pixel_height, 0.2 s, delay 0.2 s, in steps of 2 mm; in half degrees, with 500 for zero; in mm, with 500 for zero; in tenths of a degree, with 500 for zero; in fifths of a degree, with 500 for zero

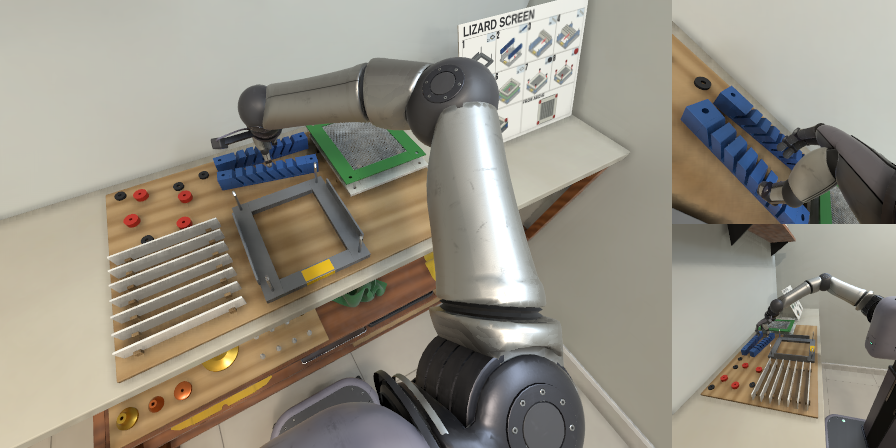R -158 454 503, 0 100 0, -26 0 97, 43, tips 13 12 104, 20 67 105, 5 68 105, -8 34 56. Base. Head -27 56. Camera 1415, 0 83 56, 100 0 0

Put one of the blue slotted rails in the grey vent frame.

R269164465500500500501t500500500i500500500m500500500r500500499 B500500500
